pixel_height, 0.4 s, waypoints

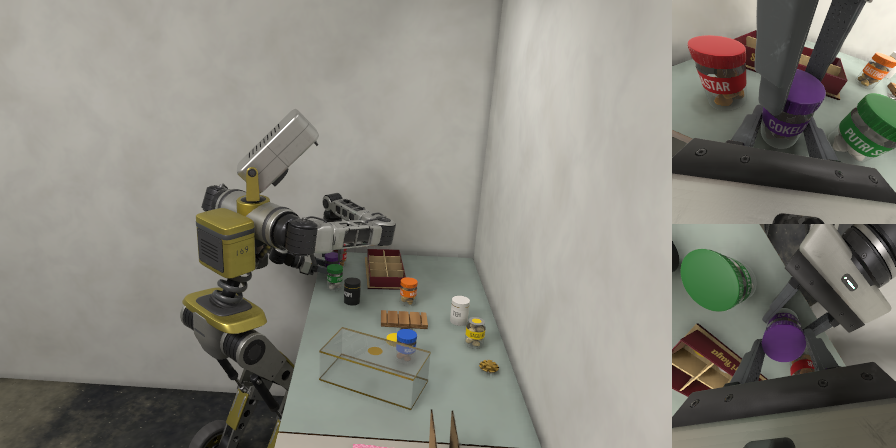R 2 854 1946, 0 100 0, -89 0 45, 55. L 0 909 1945, 93 34 15, 16 0 -99, 55. Base. Camera 938, 1 35 94, 100 -2 0

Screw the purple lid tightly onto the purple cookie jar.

R331254085500600500490 L330268029500500500490 B500500500
